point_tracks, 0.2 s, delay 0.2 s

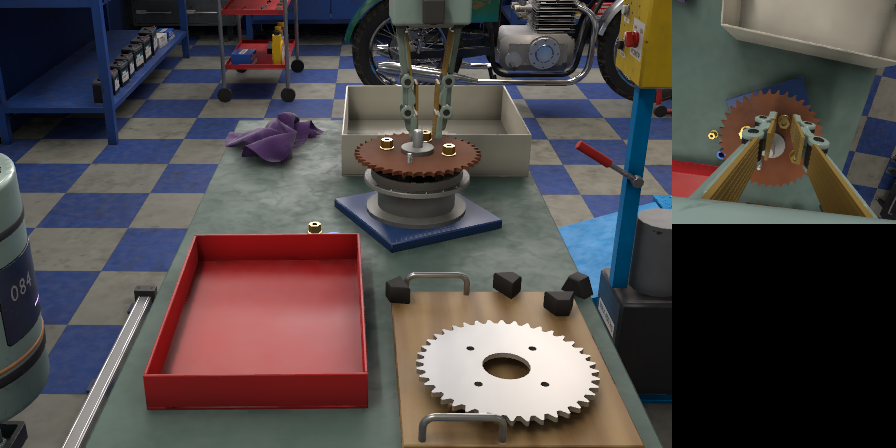R 144 -163 1381, 1 91 41, 100 -2 1, 25. Camera 561, -1 -91 -41
0: (427.0, 47.7, 1.333)
1: (410.5, 122.1, 1.381)
2: (438.6, 121.7, 1.381)

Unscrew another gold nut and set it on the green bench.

0: (426.9, 47.8, 1.332)
1: (415.7, 121.2, 1.386)
2: (433.3, 123.0, 1.376)
